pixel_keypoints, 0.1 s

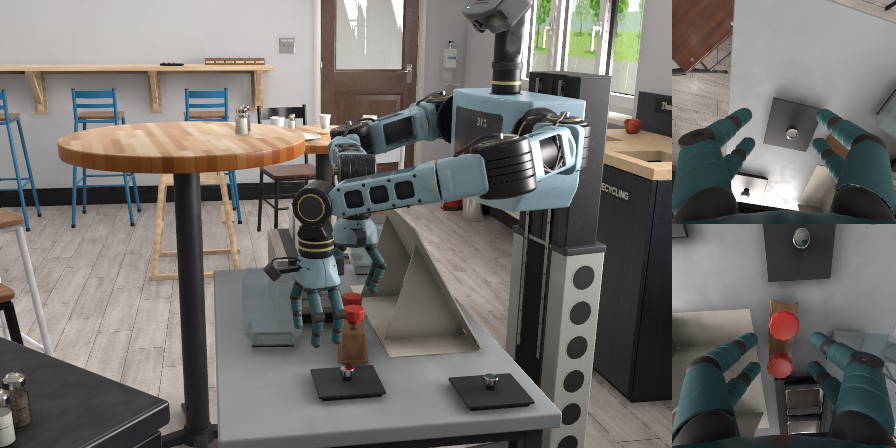R 33 116 1450, -3 97 24, -99 1 -13, 54, tips 19 -35 131, 19 35 131, -19 35 131, -19 -35 131. L -33 179 1279, 0 97 25, -40 -23 89, 66, tips 18 41 131, 19 -41 131, -19 -42 131, -19 41 131. Base. Camera 633, 1 -97 -26

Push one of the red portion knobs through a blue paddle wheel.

R517498502535587502495588501t500500500i500500500m500500500r500500500 L480554501471641500489666503t500500500i500500500m500500500r500501500 B500500500
